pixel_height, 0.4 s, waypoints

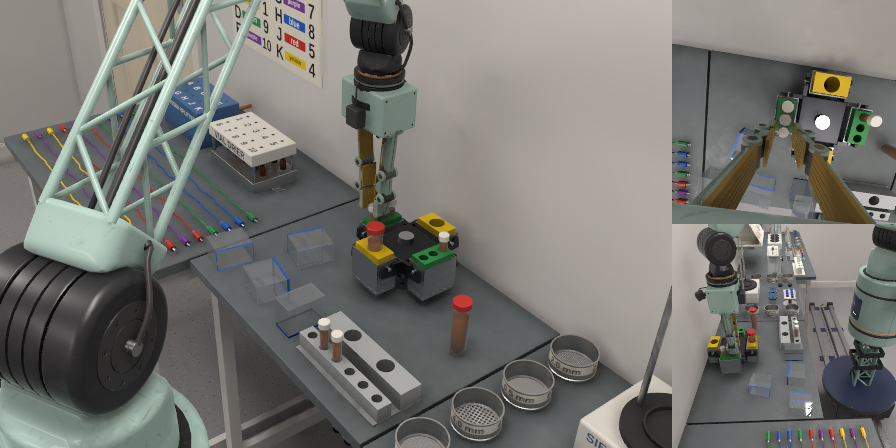R 78 767 1277, 0 100 0, 59 0 -81, 30. Camera 913, 0 54 84, 100 -1 0

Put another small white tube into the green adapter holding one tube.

R369188192500518500500
